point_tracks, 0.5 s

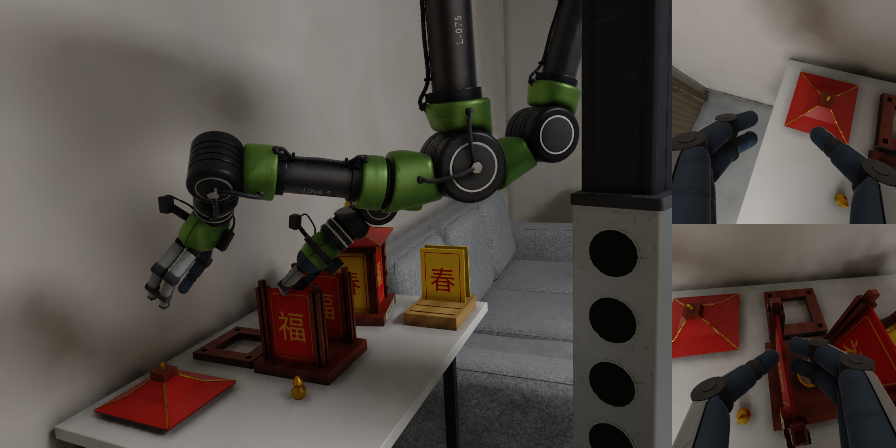R -88 119 1087, -51 61 61, 54 -32 78, 10, tips 0 -14 144, 12 13 145, -12 14 145. L -252 102 889, -50 83 25, 28 -12 95, 51, tips 0 35 146, 12 -34 146, -12 -34 147. Base. Camera 1299, -8 -98 -19
0: (320.4, 249.0, 1.014)
1: (284.0, 289.0, 1.075)
2: (293.5, 282.6, 1.099)
3: (0.000, -0.014, 0.144)
4: (0.012, 0.013, 0.145)
5: (-0.012, 0.014, 0.145)
10: (206.7, 224.7, 0.860)
11: (184.6, 283.9, 0.923)
12: (159.2, 294.3, 0.855)
13: (0.000, 0.035, 0.146)
14: (0.012, -0.034, 0.146)
15: (-0.012, -0.034, 0.147)
base: (0.000, 0.000, 0.000)

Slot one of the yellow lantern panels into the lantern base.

0: (355.3, 228.6, 1.039)
1: (310.2, 259.1, 1.103)
2: (315.4, 247.1, 1.126)
3: (0.000, -0.016, 0.145)
4: (0.012, 0.015, 0.147)
5: (-0.012, 0.015, 0.147)
10: (206.9, 224.6, 0.860)
11: (184.8, 283.8, 0.923)
12: (159.2, 294.2, 0.855)
14: (0.012, -0.034, 0.147)
